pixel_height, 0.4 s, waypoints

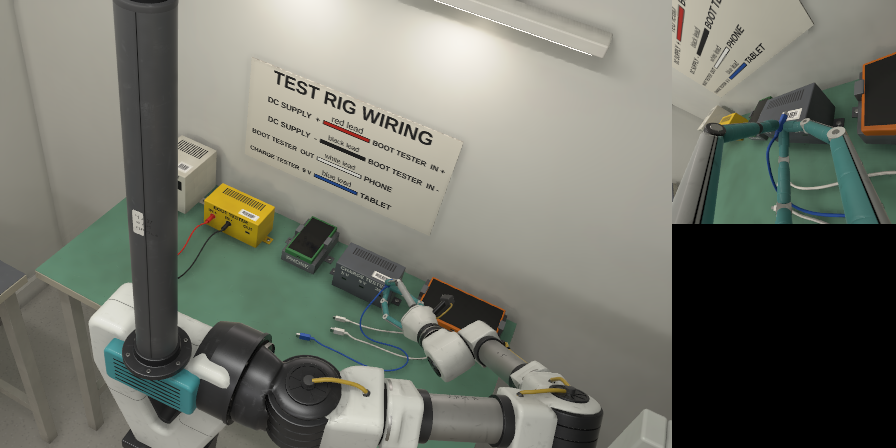R 306 1117 995, -29 35 89, 34 91 -24, 2, tips 0 -14 198, 5 1 200, -3 1 199. Base. Camera 1233, 11 68 73, 99 -16 0

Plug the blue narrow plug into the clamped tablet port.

R393292112509498506514t500514496i477488489m520488490 B500500500
